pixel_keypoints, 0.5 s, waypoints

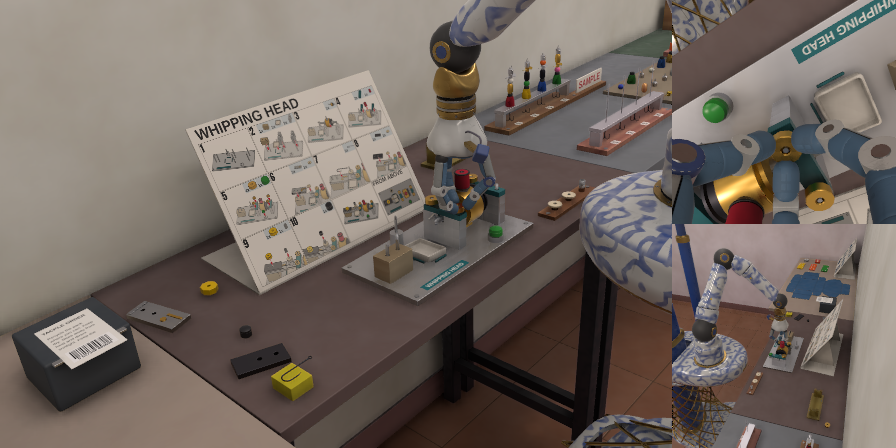R 197 -35 1129, 9 89 44, -96 -4 29, 14, tips 0 -15 144, 17 5 144, -10 7 142. Base. Camera 581, -9 -89 -45

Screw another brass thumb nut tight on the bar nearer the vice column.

R619362499631468497607466500t500499501i494506500m494497502 B500500500
